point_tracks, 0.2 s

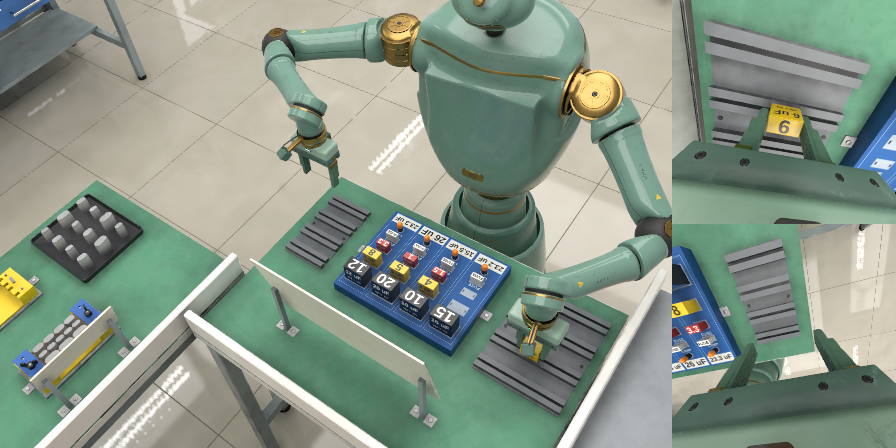R -38 -123 1638, 13 63 76, -78 -41 47, 80. L 420 263 1404, 13 63 77, -78 -42 47, 43. Base. Camera 1333, -12 -63 -76
0: (312.4, 138.6, 1.547)
1: (335.3, 181.4, 1.615)
2: (304.5, 166.3, 1.662)
10: (537.7, 316.8, 1.313)
11: (518.1, 338.7, 1.419)
12: (545.4, 353.7, 1.390)
base: (0.000, 0.000, 0.000)

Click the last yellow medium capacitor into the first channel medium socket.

0: (312.3, 138.6, 1.547)
1: (335.2, 181.5, 1.615)
2: (304.5, 166.3, 1.662)
10: (537.5, 317.0, 1.313)
11: (526.7, 343.6, 1.410)
12: (536.3, 348.9, 1.400)
